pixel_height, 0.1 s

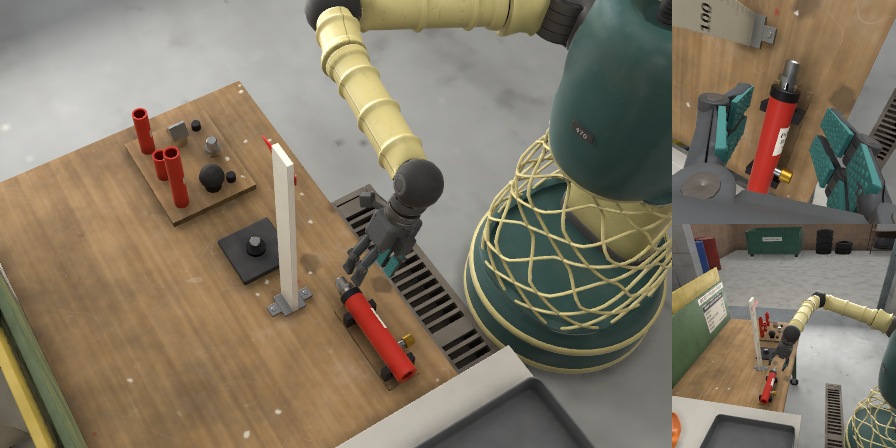R 93 1444 874, -32 93 -17, 81 36 47, 68. Base. Camera 1577, 2 83 56, 100 -2 0

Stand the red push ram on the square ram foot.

R377282126500497498500 B500500500
